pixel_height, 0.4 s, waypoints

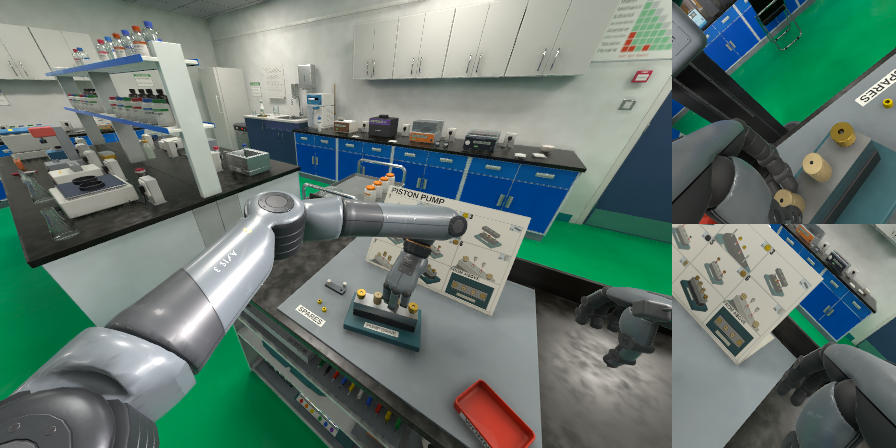R 445 358 222, 0 100 0, 40 0 92, 57, tips 17 10 124, 27 83 125, 6 84 125, -16 84 121. L 151 468 396, 6 100 8, 58 -10 81, 12, tips 16 -30 123, 24 -57 124, 6 -61 124, -13 -40 64. Base. Camera 583, 0 52 85, 100 0 0

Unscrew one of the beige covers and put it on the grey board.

R600337224t500500500i500500500m500500500r500500500 L393298116500435500488t507465484i499515493m500519490r500500495 B500500501
